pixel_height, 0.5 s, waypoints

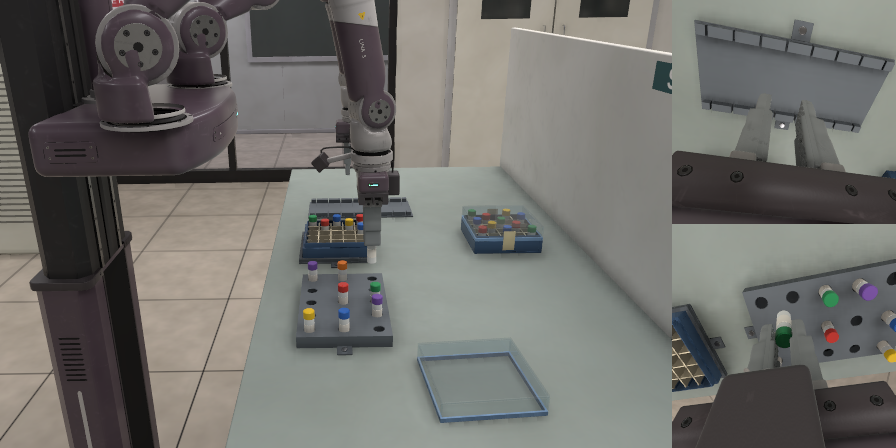R 57 391 971, 1 100 0, 0 0 -100, 16. L 42 404 1452, -1 100 0, 100 1 0, 26. Base. Camera 510, -1 35 93, 100 1 0

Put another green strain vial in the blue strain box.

R341202117500500501484 L354168105
